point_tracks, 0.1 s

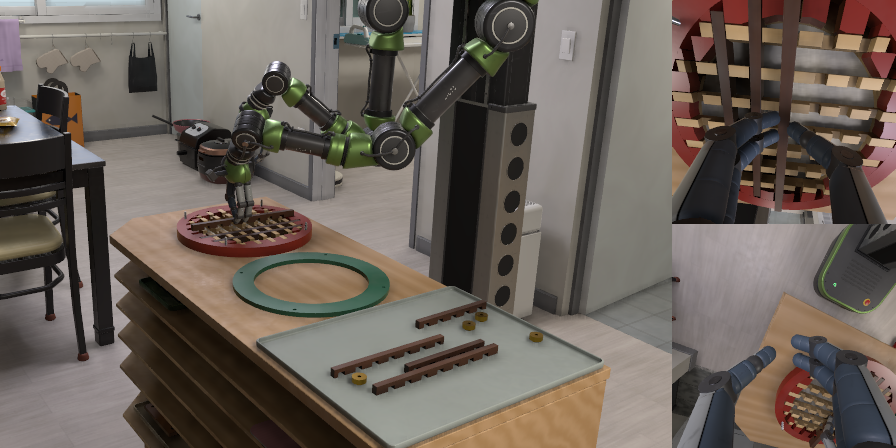R -232 -193 2282, -3 95 31, 91 16 -38, 17, tips 0 -17 145, 12 16 146, -12 16 146. L -245 -22 2030, 1 96 28, -56 -23 80, 7, tips 0 12 145, 12 -13 146, -12 -12 147. Base. Camera 1527, 3 -95 -32
0: (252.8, 112.6, 2.244)
1: (247.1, 154.0, 2.289)
2: (258.5, 155.6, 2.275)
3: (0.000, -0.017, 0.145)
4: (0.012, 0.016, 0.146)
5: (-0.012, 0.016, 0.146)
10: (235.6, 167.5, 1.997)
11: (235.0, 213.2, 2.041)
12: (239.9, 215.5, 2.019)
13: (0.000, 0.012, 0.145)
14: (0.012, -0.013, 0.146)
15: (-0.012, -0.012, 0.147)
base: (0.000, 0.000, 0.000)

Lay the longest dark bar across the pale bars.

0: (252.8, 112.6, 2.244)
1: (247.0, 154.0, 2.289)
2: (258.5, 155.6, 2.275)
3: (0.000, -0.017, 0.146)
4: (0.012, 0.016, 0.147)
5: (-0.012, 0.016, 0.147)
10: (235.3, 168.3, 1.997)
11: (236.3, 214.1, 2.039)
12: (239.9, 215.9, 2.023)
13: (0.000, 0.000, 0.140)
14: (0.012, -0.004, 0.143)
15: (-0.012, 0.000, 0.143)
